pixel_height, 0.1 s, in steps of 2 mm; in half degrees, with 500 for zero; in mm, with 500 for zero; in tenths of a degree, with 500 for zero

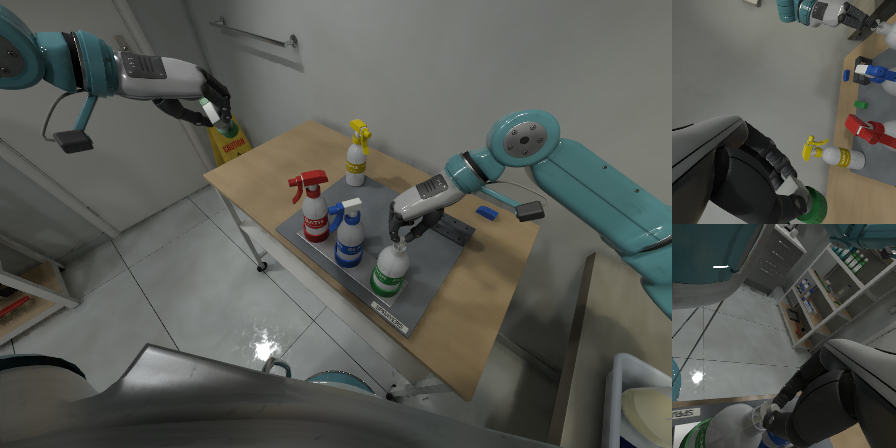R 129 353 247, -4 100 0, -100 -4 -8, 0, tips 16 36 124, 16 58 125, 7 45 62. L -211 195 394, 11 81 58, -93 28 -23, 13, tips 14 -29 124, 20 -59 124, 3 -55 126. Base. Camera 1398, 0 78 62, 100 0 0

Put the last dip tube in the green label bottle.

R402237522500500500499t501509497i501491497m500500500 L216117602500500500487t498484495i500505498m501511494
